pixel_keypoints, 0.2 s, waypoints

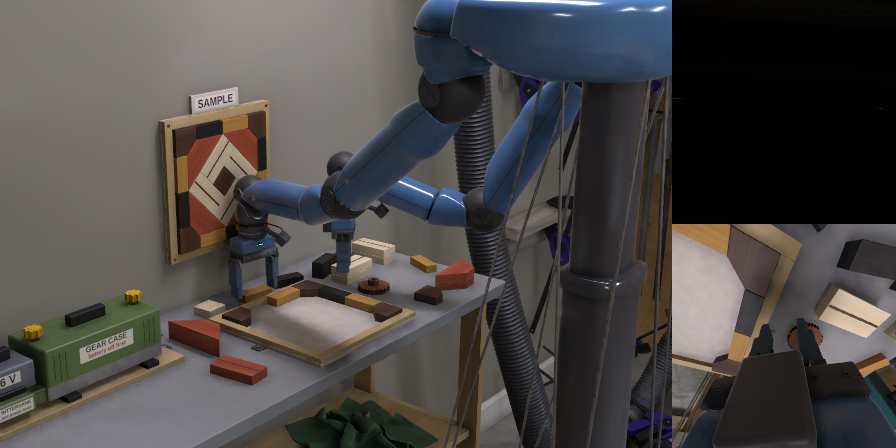R 17 90 2310, 0 95 30, 7 -30 95, 36. L -184 142 2296, 1 95 30, 73 -21 65, 91. Base. Camera 852, 0 -95 -30

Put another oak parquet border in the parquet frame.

L416517500430586494406598506 B500500500
